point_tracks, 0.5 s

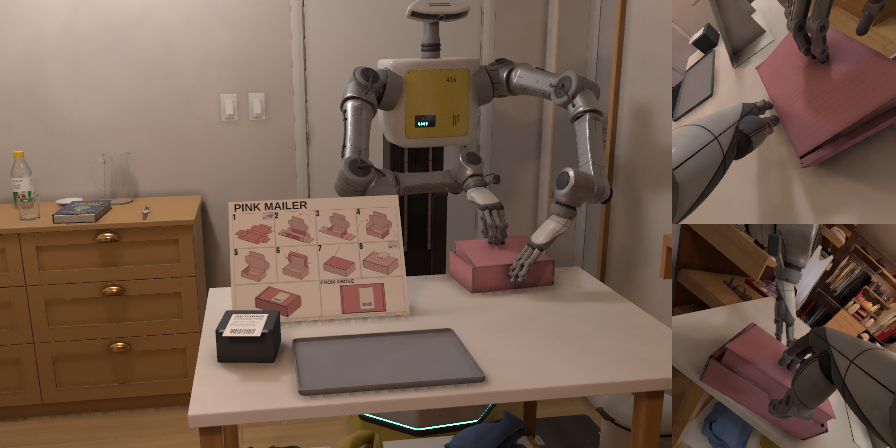R 438 40 1939, 7 100 6, 22 5 -97, 55, tips 13 16 134, 25 86 135, 6 88 136, -11 86 131. L 556 120 1817, 30 90 31, 92 -37 17, 39, tips 31 -105 101, 29 -155 105, 5 -166 110, -19 -156 105. Base. Camera 633, -2 -97 -25
0: (490.2, 194.2, 1.931)
1: (486.7, 236.5, 1.975)
2: (498.7, 238.3, 1.902)
3: (0.013, 0.016, 0.134)
4: (0.025, 0.086, 0.135)
5: (0.006, 0.088, 0.136)
6: (-0.011, 0.086, 0.131)
10: (539.2, 227.7, 1.779)
11: (558.6, 264.9, 1.822)
12: (539.1, 273.4, 1.812)
13: (0.031, -0.105, 0.101)
14: (0.029, -0.155, 0.105)
15: (0.005, -0.166, 0.110)
16: (-0.019, -0.156, 0.105)
base: (0.000, 0.000, 0.000)

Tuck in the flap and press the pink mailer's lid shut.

0: (491.2, 195.4, 1.927)
1: (486.6, 236.8, 1.976)
2: (498.2, 240.0, 1.906)
4: (0.025, 0.086, 0.136)
5: (0.006, 0.082, 0.135)
6: (-0.011, 0.087, 0.131)
10: (539.3, 227.7, 1.779)
11: (558.8, 264.8, 1.822)
12: (539.0, 273.4, 1.812)
13: (0.030, -0.105, 0.102)
15: (0.005, -0.165, 0.111)
